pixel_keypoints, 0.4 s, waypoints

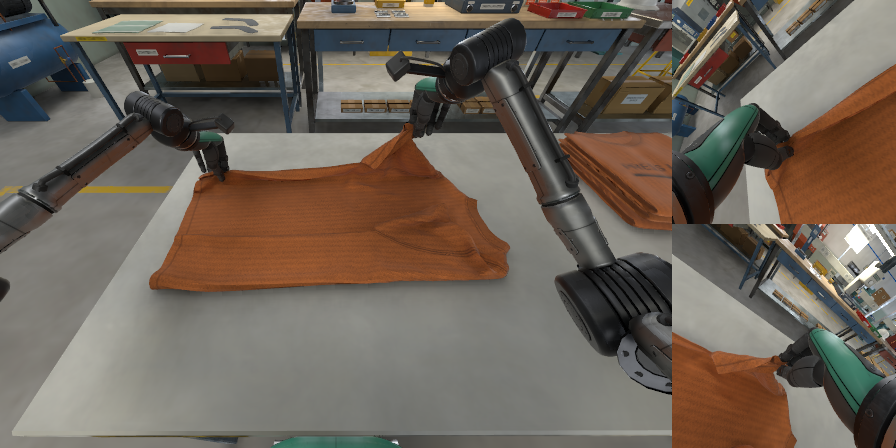R 167 -193 537, -1 53 85, 1 -85 53, 0, tips 14 46 124, 22 56 127, 4 45 124, -13 47 122, -27 49 109. L -279 -124 636, 1 68 73, 1 73 -68, 0, tips 15 -37 124, 21 -52 126, 4 -50 127, -13 -47 122, -27 -49 110. Base. Head 0 36. Camera 420, 0 -67 -74

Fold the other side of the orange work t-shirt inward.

R601294441581387455579372461t507541472i496469484m502489493r500500500 L366356487384428492386421492t507455473i498526487m501516490r500500500 B500500500 E500500
